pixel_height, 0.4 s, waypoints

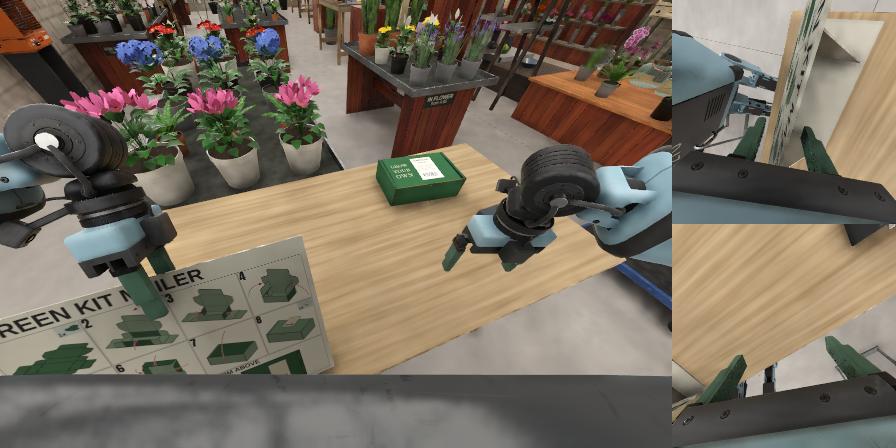R 282 392 225, 1 100 -1, 100 -1 -1, 110. L -245 311 127, 19 86 -47, -30 50 81, 50. Base. Head 0 50. Camera 546, 0 77 64, 100 0 0

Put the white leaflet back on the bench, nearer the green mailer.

R477263154 L164295236500500500463 B500500500
